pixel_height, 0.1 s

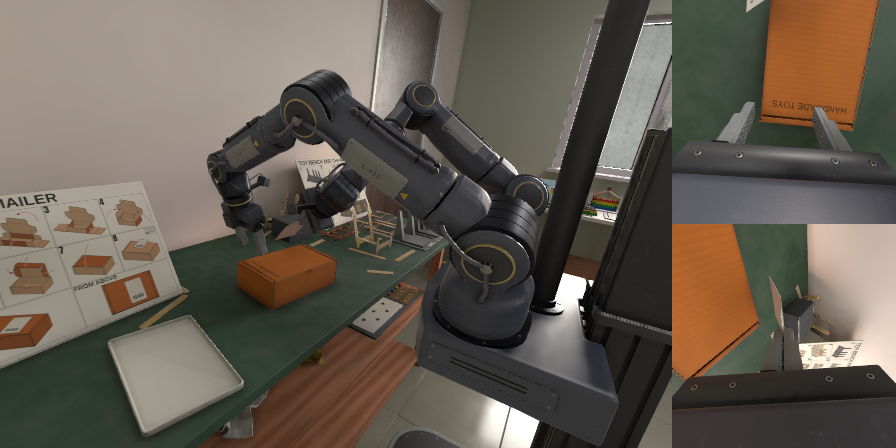R -68 284 896, -40 55 73, -42 -82 39, 0. L -187 332 802, 20 95 23, 76 0 -65, 70. Base. Camera 461, 3 30 95, 100 -9 0

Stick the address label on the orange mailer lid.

R302227174500500500499 L252244129 B500500500
